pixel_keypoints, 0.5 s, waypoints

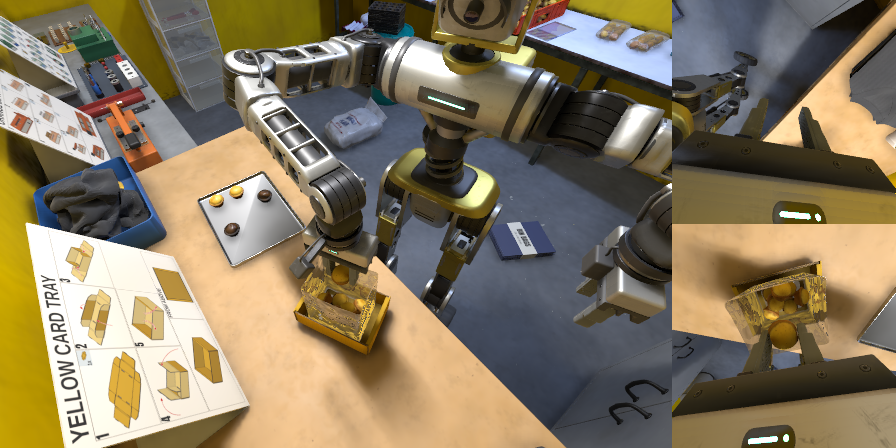R 12 90 595, 5 61 79, -89 -33 31, 36. L 379 121 491, 4 61 79, -47 71 -53, 44. Base. Camera 689, -4 -62 -79

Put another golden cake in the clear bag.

R507551624519604607497590602 L802556500746645500748592500
